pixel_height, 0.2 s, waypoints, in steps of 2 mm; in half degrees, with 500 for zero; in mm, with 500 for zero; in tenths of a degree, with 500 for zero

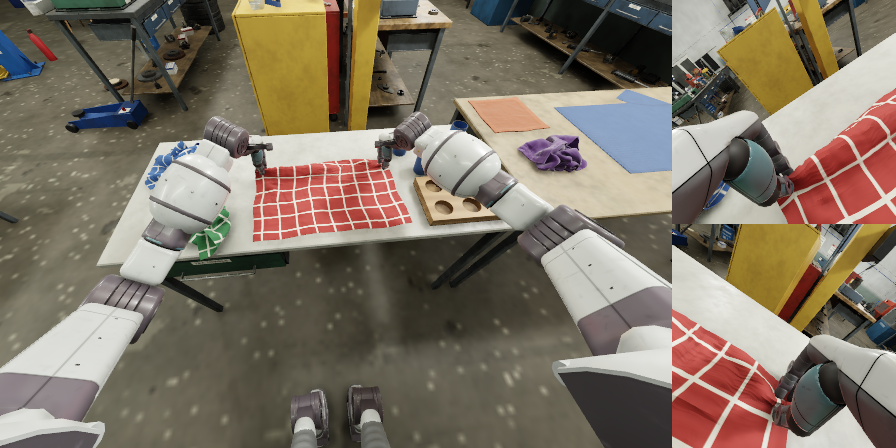R 192 623 713, 0 100 3, -11 -3 99, 11, tips 21 38 153, 30 67 155, 6 71 155. L -273 576 631, -1 100 5, 11 5 -99, 0, tips 20 -44 154, 28 -62 155, 5 -61 154. Base. Camera 1444, 0 83 55, 100 0 0

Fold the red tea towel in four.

R383162409500500500490t500512500i500493500m500489500 L261166434500500500501t505468488i500522490m501508496 B500500500
